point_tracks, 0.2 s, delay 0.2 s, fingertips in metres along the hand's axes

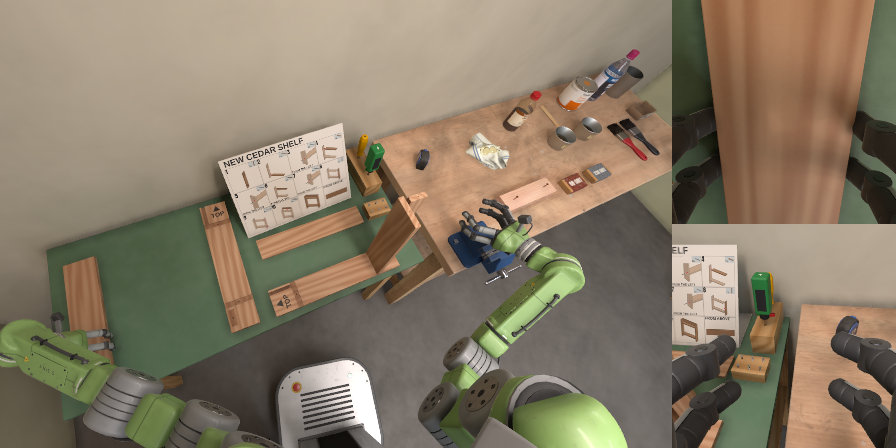R 400 -31 875, -55 -59 59, 83 -45 32, 64, tips 18 -40 147, 18 40 147, -18 40 146, -18 -40 147. L -705 361 877, -11 43 90, 90 -33 27, 84, tips 19 50 147, 18 -49 147, -18 -49 147, -18 50 146. Base. Camera 1035, 11 -43 -90
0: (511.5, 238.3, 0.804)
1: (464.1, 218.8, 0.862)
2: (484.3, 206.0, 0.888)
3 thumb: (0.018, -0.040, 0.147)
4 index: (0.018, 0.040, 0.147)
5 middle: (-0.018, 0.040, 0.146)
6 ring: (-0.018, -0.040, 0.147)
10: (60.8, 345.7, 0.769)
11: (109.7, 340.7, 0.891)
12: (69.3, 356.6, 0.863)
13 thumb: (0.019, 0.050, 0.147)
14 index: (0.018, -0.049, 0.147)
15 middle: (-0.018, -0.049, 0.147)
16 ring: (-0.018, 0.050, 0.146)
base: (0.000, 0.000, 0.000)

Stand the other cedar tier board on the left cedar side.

0: (511.5, 238.2, 0.804)
1: (464.1, 218.7, 0.862)
2: (484.2, 206.0, 0.888)
5 middle: (-0.018, 0.041, 0.146)
10: (58.8, 345.5, 0.763)
11: (105.2, 341.7, 0.883)
12: (70.8, 355.2, 0.859)
13 thumb: (0.019, 0.019, 0.142)
14 index: (0.018, -0.003, 0.136)
15 middle: (-0.018, -0.003, 0.135)
16 ring: (-0.018, 0.003, 0.135)
